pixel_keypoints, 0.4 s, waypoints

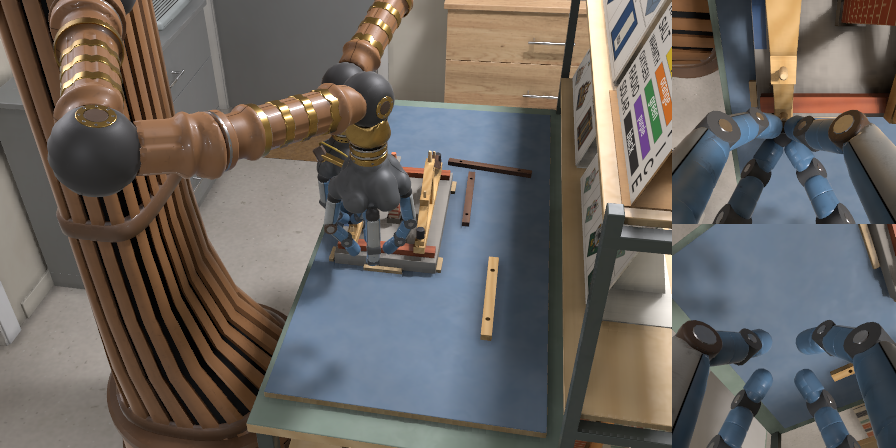R 61 36 1312, 5 79 61, 100 -7 0, 37, tips 0 -28 179, 28 0 179, 0 29 179, -29 0 179. L 31 -24 1534, 5 79 61, 84 -36 40, 11, tips 0 14 178, 16 0 179, -1 -16 179, -15 0 179. Base. Camera 1052, -5 -79 -61

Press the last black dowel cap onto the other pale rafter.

R532445500520532500550528500t500500500i500501500m500500500r500500500 L513412506519484503511490506t499493496i488500494m502511495r507499496 B500500500
